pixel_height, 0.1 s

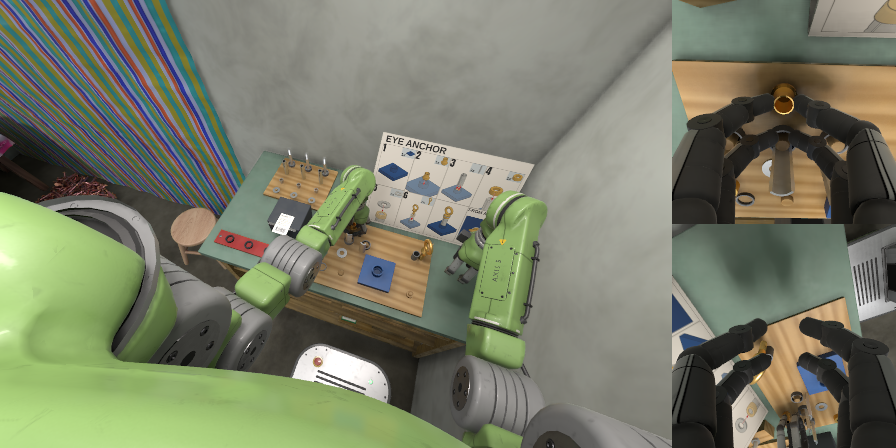R 328 663 262, 0 100 0, -63 0 -78, 27, tips 18 -22 147, 18 22 147, -18 22 147, -18 -21 147. L 57 805 458, 0 100 0, 95 0 -32, 14, tips 18 14 146, 18 -15 146, -18 -12 145, -18 12 145. Base. Camera 846, 0 86 51, 100 0 0

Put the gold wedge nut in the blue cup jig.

R459265182500500500501t500500500i500500500m500500500r500500500 L352226053500500500486t500496499i500505499m500502499r500498499 B500500500
